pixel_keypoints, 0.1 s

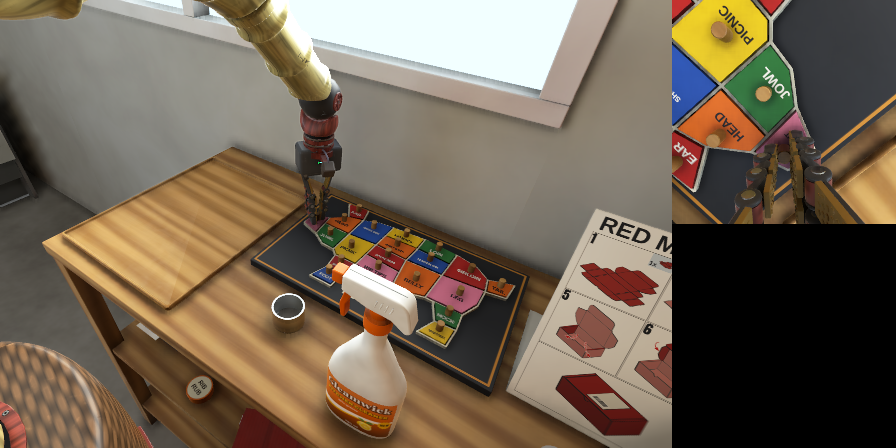R -45 -28 902, -5 78 63, -95 16 -27, 11. Base. Camera 1450, 6 -78 -63

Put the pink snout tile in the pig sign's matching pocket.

R481417502484481500476483503 B500500500
